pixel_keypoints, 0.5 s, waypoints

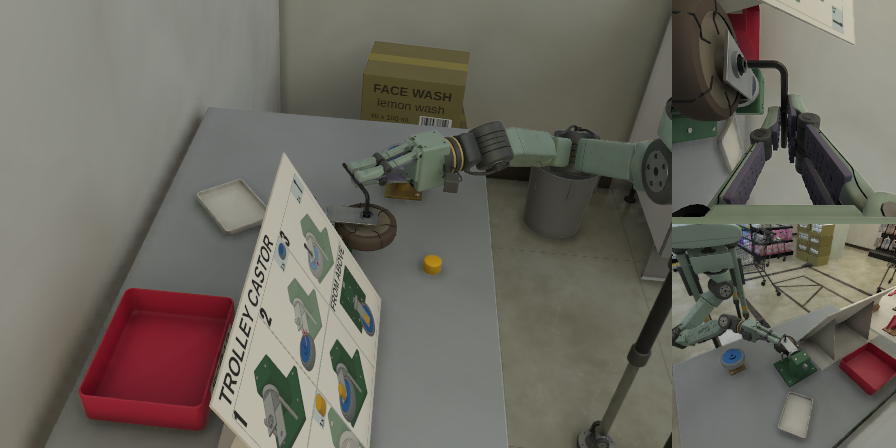R 43 -78 1193, -91 23 -34, 3 -78 -63, 6. Base. Camera 1653, 3 -77 -63

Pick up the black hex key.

R588405502525436500525420503 B500500500
